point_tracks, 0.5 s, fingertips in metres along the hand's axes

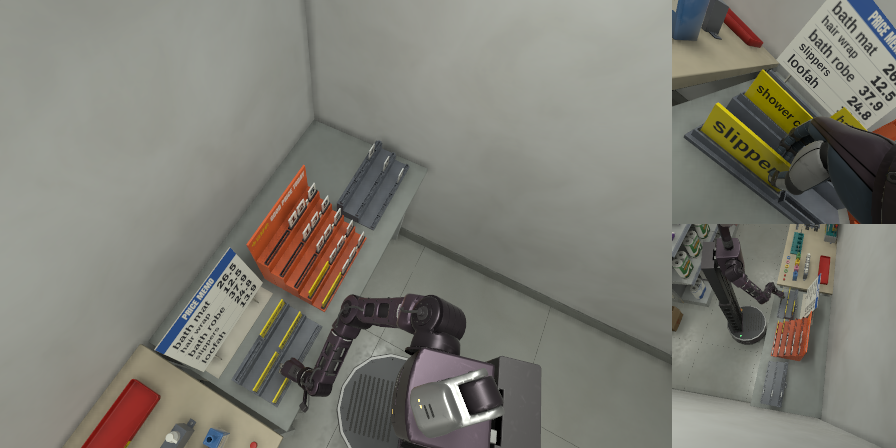R -160 518 1323, -11 38 92, -87 -49 10, 18, tips 12 25 105, 20 56 105, 5 54 105, -9 34 55, -18 33 50. Base. Camera 1483, -1 -45 -90
0: (288.9, 371.7, 1.213)
1: (293.5, 375.4, 1.322)
2: (284.3, 369.7, 1.325)
3 thumb: (0.012, 0.025, 0.105)
4 index: (0.020, 0.056, 0.105)
5 middle: (0.005, 0.054, 0.105)
6 ring: (-0.009, 0.034, 0.055)
7 little: (-0.018, 0.033, 0.050)
base: (0.000, 0.000, 0.000)

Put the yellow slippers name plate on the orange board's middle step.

0: (289.3, 372.1, 1.221)
1: (292.0, 374.6, 1.330)
2: (286.5, 371.2, 1.332)
3 thumb: (0.012, 0.033, 0.105)
4 index: (0.020, 0.049, 0.105)
5 middle: (0.005, 0.045, 0.105)
